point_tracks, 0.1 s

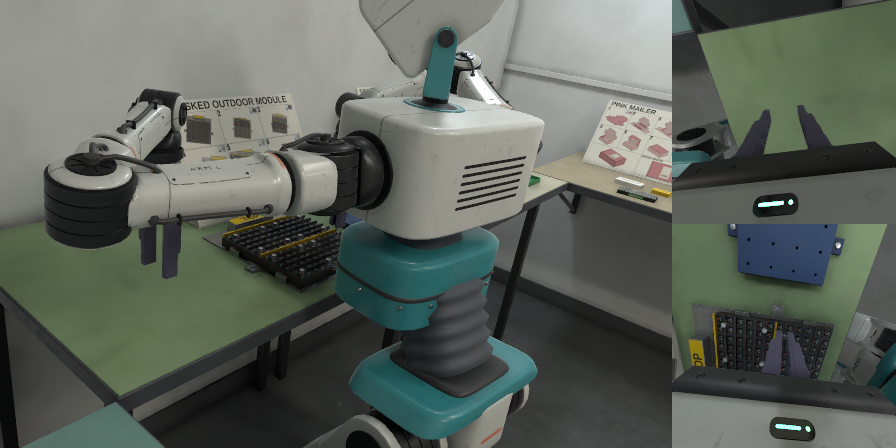R 4 -8 1309, -13 92 38, 76 34 -56, 8. L -298 66 957, -13 92 38, -76 -34 56, 50. Base. Camera 551, 13 -92 -38
0: (343.7, 169.8, 1.263)
1: (332.0, 217.4, 1.316)
2: (341.3, 221.5, 1.301)
10: (159.0, 195.6, 0.912)
11: (146.1, 254.6, 0.976)
12: (170.5, 270.2, 0.938)
base: (0.000, 0.000, 0.000)

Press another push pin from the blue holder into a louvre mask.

0: (344.0, 170.7, 1.264)
1: (333.7, 218.8, 1.315)
2: (340.3, 221.7, 1.304)
10: (158.9, 195.5, 0.912)
11: (146.2, 254.5, 0.977)
12: (170.6, 270.1, 0.938)
